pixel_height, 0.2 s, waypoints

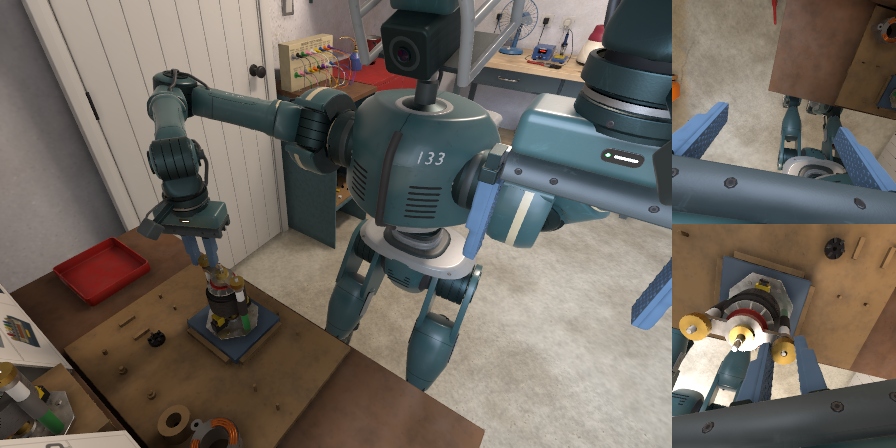R -242 460 485, 0 100 0, -99 0 12, 23. L 169 192 192, 0 100 0, -82 0 57, 110. Base. Camera 640, 1 61 79, 100 -1 0

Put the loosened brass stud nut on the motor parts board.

R203256183500498500490 L551271448 B500500500
